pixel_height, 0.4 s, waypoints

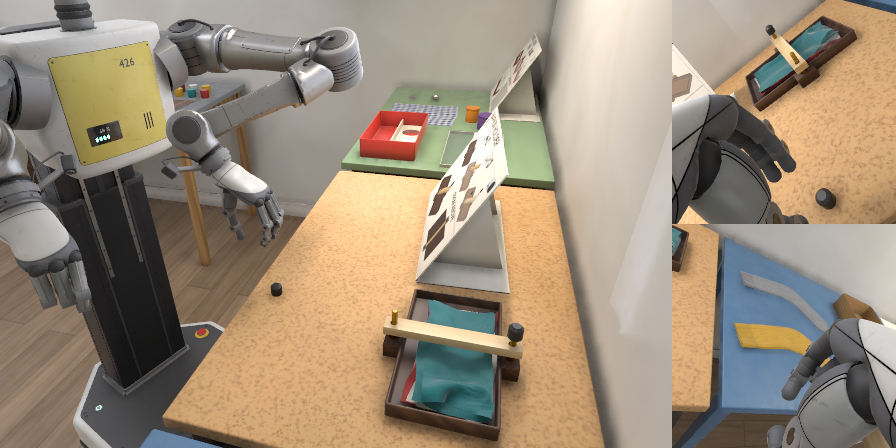R -375 420 524, 3 100 -3, 68 -4 -73, 14, tips 16 30 122, 18 72 124, 7 47 80, -11 43 71. L -180 491 810, 2 100 -1, -95 2 30, 38, tips 14 -23 134, 25 -78 135, 6 -78 135, -11 -79 131. Base. Camera 627, -1 50 87, 100 3 0

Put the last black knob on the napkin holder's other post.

R081309202501500501499t500500500m500500500r500500499 L255239131501500501499t500500500i500500500m500500500r500501500 B498500500
